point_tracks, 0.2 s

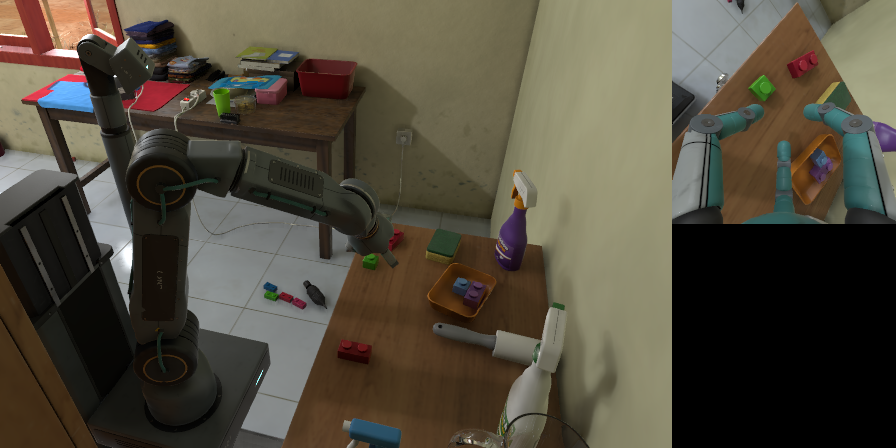R 99 53 1084, 29 33 90, 95 -18 -24, 53, tips 0 -34 146, 30 17 147, -30 17 146. Camera 770, 0 -81 -59
0: (367.4, 229.9, 0.976)
1: (363.8, 249.8, 1.093)
2: (395.8, 244.2, 1.076)
3: (0.000, -0.034, 0.146)
4: (0.030, 0.017, 0.147)
5: (-0.030, 0.017, 0.146)

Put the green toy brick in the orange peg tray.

0: (357.1, 233.8, 0.984)
1: (353.2, 251.3, 1.102)
2: (384.5, 242.8, 1.088)
3: (0.000, -0.035, 0.146)
4: (0.029, 0.017, 0.146)
